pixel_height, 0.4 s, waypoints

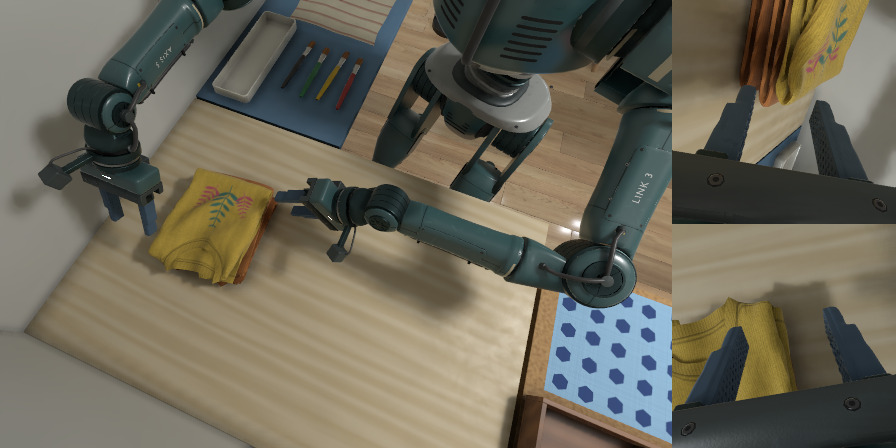R -349 553 231, -19 88 -43, -92 -1 38, 59. L -82 599 287, -82 51 27, -48 -86 15, 43. Base. Camera 684, 1 93 38, 100 -1 0

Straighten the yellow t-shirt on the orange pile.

L286199077500500500500 B500500500
